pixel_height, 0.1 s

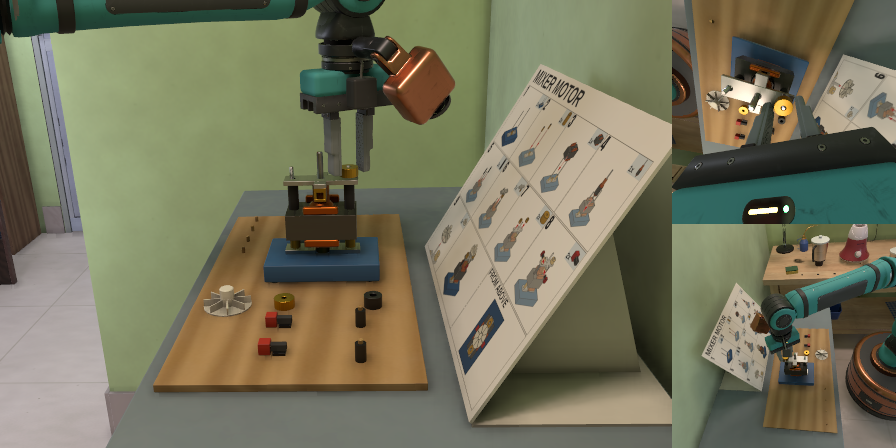R 10 223 842, -1 100 0, 88 1 47, 31. Camera 379, -1 34 94, 100 3 0

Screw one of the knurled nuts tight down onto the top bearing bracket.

R347162156500427499500
